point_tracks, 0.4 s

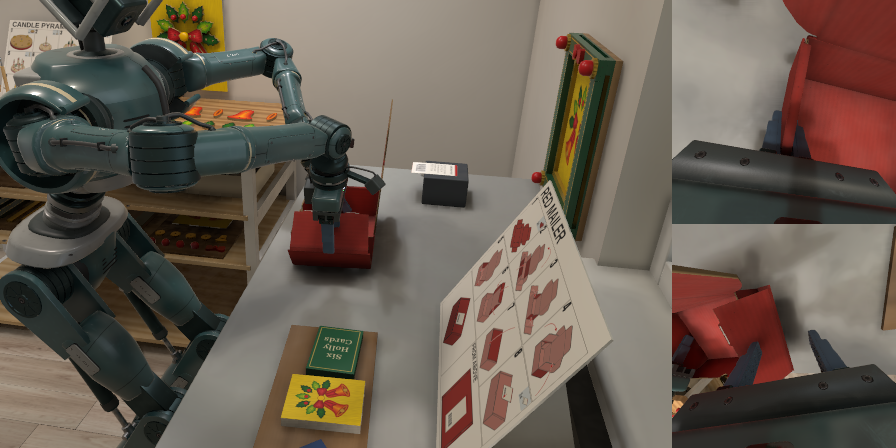R -8 18 1112, 2 78 63, -14 63 -77, 66. L 25 -42 1417, 52 79 33, -12 44 -89, 9. Base. Camera 1408, 2 -89 -45
0: (328.9, 180.2, 1.037)
1: (333.7, 218.5, 1.146)
2: (327.2, 247.7, 1.079)
10: (319.1, 164.4, 1.378)
11: (344.8, 208.2, 1.404)
12: (346.0, 203.1, 1.430)
base: (0.000, 0.000, 0.000)

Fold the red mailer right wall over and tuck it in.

0: (326.8, 197.0, 1.066)
1: (335.1, 219.2, 1.186)
2: (330.2, 253.2, 1.137)
10: (318.7, 164.5, 1.377)
11: (344.9, 207.5, 1.407)
12: (345.8, 204.1, 1.424)
